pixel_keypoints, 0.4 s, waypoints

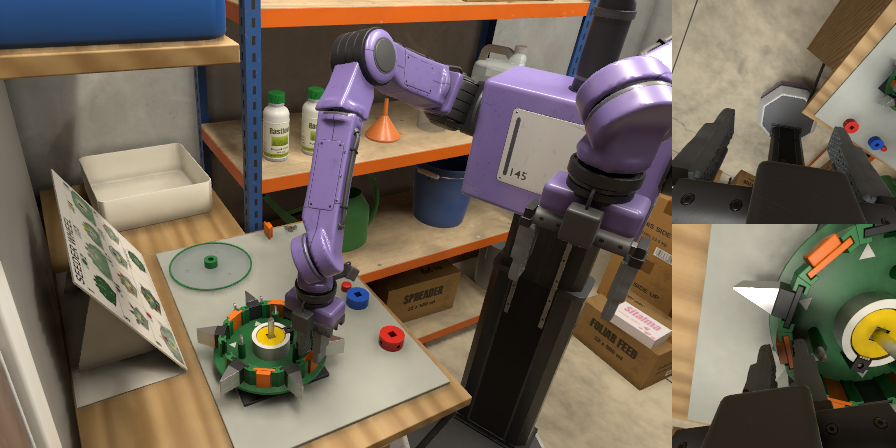R -43 226 928, -7 85 52, -85 -32 42, 21. L 258 70 589, -7 85 52, -79 -36 49, 94. Base. Camera 770, 7 -85 -52

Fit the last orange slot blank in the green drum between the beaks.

R478593490485679491467664493 L758451500 B500500500
